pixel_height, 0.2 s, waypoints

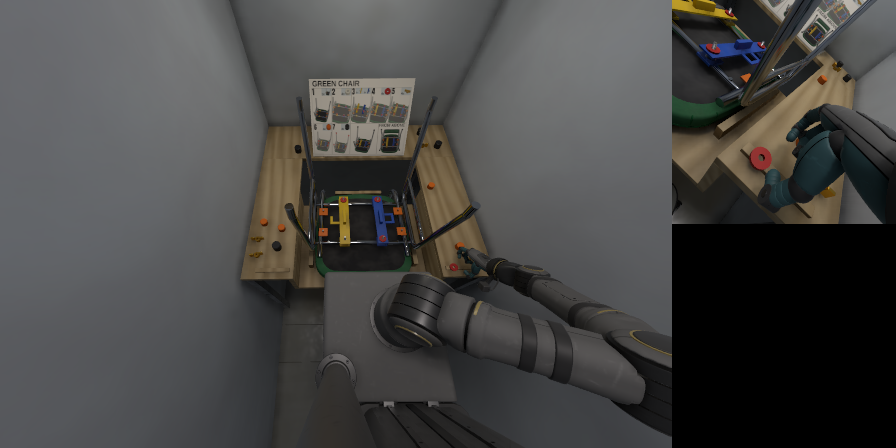R 421 731 233, -14 99 -2, -14 0 99, 25, tips 13 13 91, 13 65 91, 5 36 62. Base. Head 0 62. Camera 913, 0 88 47, 100 0 0

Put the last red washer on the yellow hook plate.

R456265167500500500501t500500500i500500500m500500500 B500500500
